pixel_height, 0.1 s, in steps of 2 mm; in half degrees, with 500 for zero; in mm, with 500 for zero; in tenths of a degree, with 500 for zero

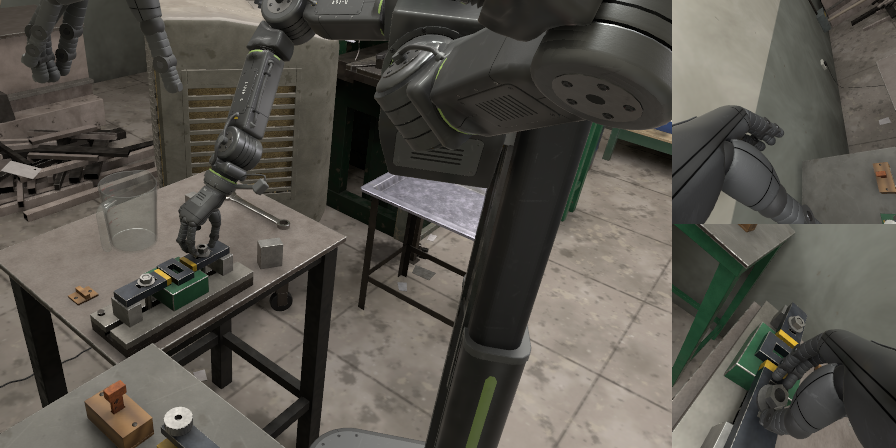R -206 662 963, 0 100 0, -71 0 -71, 28, tips 12 19 105, 20 59 106, 5 60 105, -9 33 53, -18 32 47. L -170 167 486, 0 100 0, 99 0 -17, 81, tips 13 10 103, 18 -89 104, 3 -90 105, -11 -90 102, -24 -88 86. Base. Camera 1548, 4 52 85, 100 -8 0

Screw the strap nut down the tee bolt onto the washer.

R201244444500425500499t500500500i500500500m500500500r500499501l500500501 L112073690500500500500 B500500500
